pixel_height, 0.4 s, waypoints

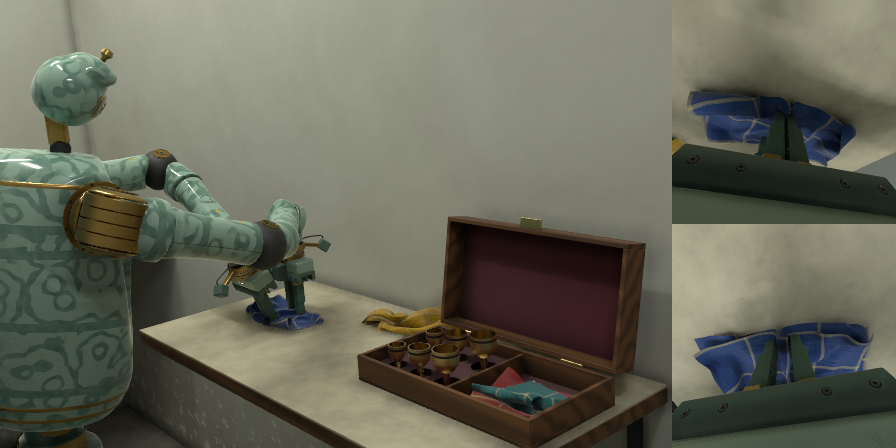R -137 573 1784, 2 100 1, 62 -1 -79, 18. L -194 570 1746, 30 92 24, -61 -1 79, 2. Base. Camera 586, -2 21 98, 100 8 0

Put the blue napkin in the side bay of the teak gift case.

R294306015500500500503 L269315013500500501498 B500500500
